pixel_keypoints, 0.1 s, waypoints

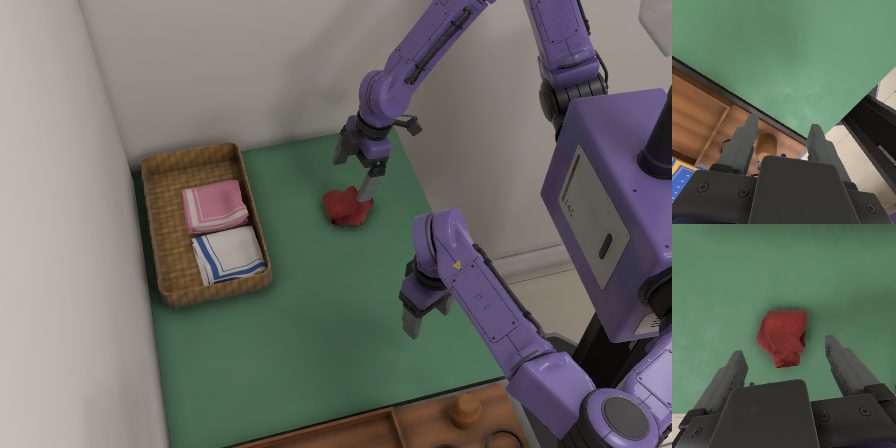R 33 -93 1470, -26 66 71, -46 -73 51, 94. L 147 151 1216, -1 63 78, 77 -50 41, 59. Base. Camera 1976, 1 -62 -78

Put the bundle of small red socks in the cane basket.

R535399536520494528504433533 L597574500 B500500500
